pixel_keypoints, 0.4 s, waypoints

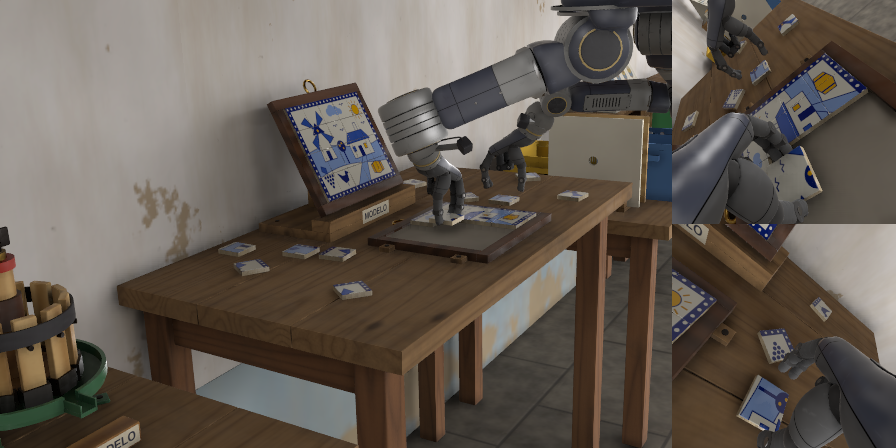R 399 -95 2003, 5 96 28, -80 -13 59, 68, tips 15 5 124, 23 89 126, 6 88 125, -10 40 66, -21 39 60. L 235 -21 1779, 5 96 28, -57 26 -78, 49, tips 15 -12 124, 24 -76 125, 7 -77 125, -10 -43 56, -22 -42 51. Base. Camera 522, -5 -96 -27

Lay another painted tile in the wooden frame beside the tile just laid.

R666386504684463503648456505t500499500m500500500r500500500l500500499 L608412503603500506614490500t503472494i498514497m499512497r500500500l500500500
